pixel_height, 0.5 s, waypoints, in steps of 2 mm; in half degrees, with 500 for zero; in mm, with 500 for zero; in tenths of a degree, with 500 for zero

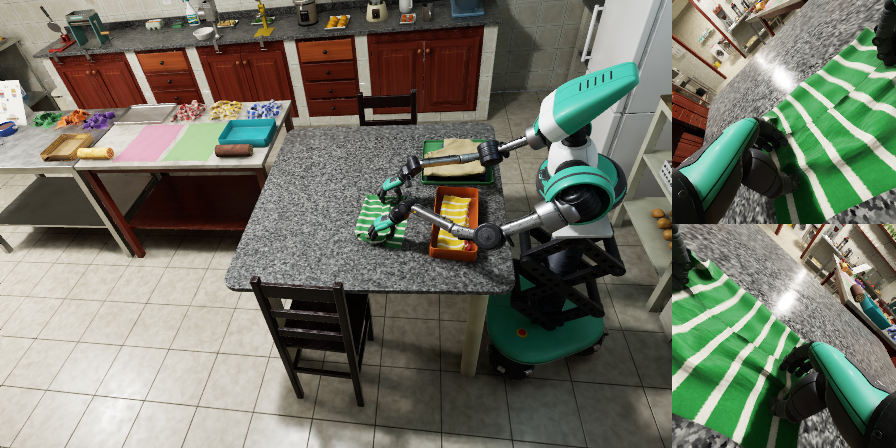R 87 1314 1538, 0 100 -1, -98 0 19, 47, tips 15 19 125, 21 78 125, 4 83 125, -13 83 122, -26 81 111. L 35 1314 1319, -1 100 1, 96 1 -29, 49, tips 15 -19 125, 21 -79 126, 4 -85 125, -13 -86 122, -27 -87 109. Base. Camera 2109, -9 68 73, 99 13 0

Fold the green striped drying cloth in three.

R390201394500500500488t500503500i500493499m500490500r500486500l498490498 L383236394500500500484t500495499i500508499m500512499r500517500l500516500 B500500500
